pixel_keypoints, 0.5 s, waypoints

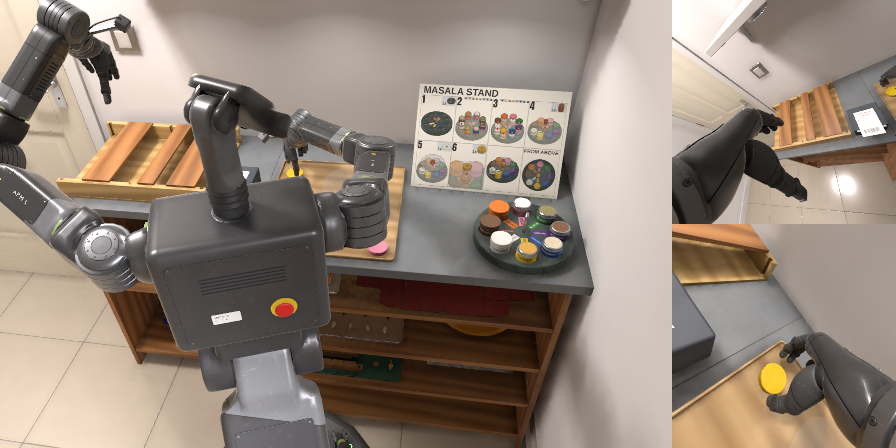R -131 -181 1743, 5 76 64, -26 -61 75, 62, tips 15 8 124, 24 85 126, 6 85 125, -10 41 66, -21 39 60. L -512 -313 1283, 5 75 66, 18 65 -74, 96, tips 15 12 123, 21 -106 124, 4 -106 125, -13 -107 122, -28 -104 102. Base. Camera 1053, -5 -75 -66

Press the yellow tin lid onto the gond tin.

R454363502461425500454402504t500500500i500500500m500500500r500500499l500500500 L258217500 B500500500
